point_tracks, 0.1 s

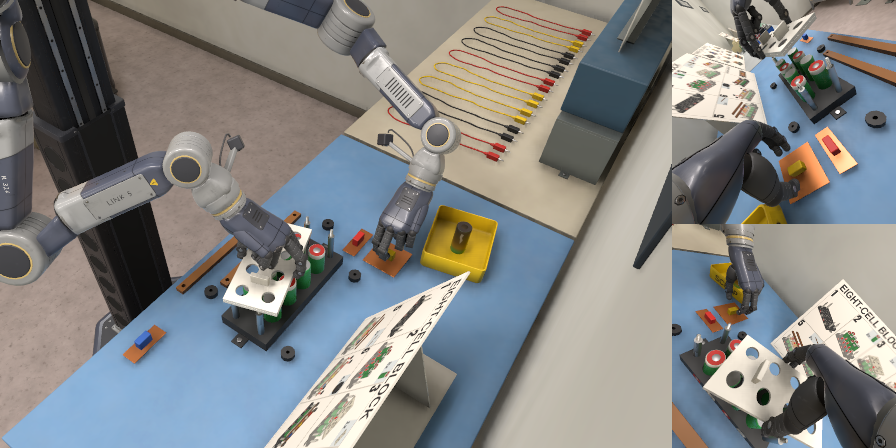R -115 63 956, -6 68 74, 96 25 -16, 89, tips 15 -4 124, 24 99 125, 6 100 125, -10 42 56, -22 42 51. L 110 39 1117, -5 69 72, 56 -58 59, 42, tips 15 -18 124, 24 -75 126, 6 -76 125, -10 -40 66, -21 -40 59. Base. Camera 889, 5 -68 -73
0: (265.9, 211.4, 0.868)
1: (239.3, 251.3, 0.965)
2: (298.1, 267.5, 0.948)
3: (0.015, -0.004, 0.124)
4: (0.024, 0.099, 0.125)
5: (0.006, 0.100, 0.125)
6: (-0.010, 0.042, 0.056)
7: (-0.022, 0.042, 0.051)
10: (397.1, 199.4, 1.030)
11: (397.0, 232.9, 1.135)
12: (381.5, 251.5, 1.098)
13: (0.015, -0.018, 0.124)
14: (0.024, -0.075, 0.126)
15: (0.006, -0.076, 0.125)
16: (-0.010, -0.040, 0.066)
17: (-0.021, -0.040, 0.059)
base: (0.000, 0.000, 0.000)

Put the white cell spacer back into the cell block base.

0: (279.9, 205.2, 0.899)
1: (259.8, 241.3, 1.002)
2: (303.3, 263.4, 0.973)
3: (0.016, 0.021, 0.125)
4: (0.023, 0.087, 0.127)
5: (0.006, 0.089, 0.126)
6: (-0.011, 0.042, 0.057)
7: (-0.021, 0.042, 0.051)
10: (397.1, 199.5, 1.030)
11: (397.0, 233.0, 1.135)
12: (381.5, 251.7, 1.098)
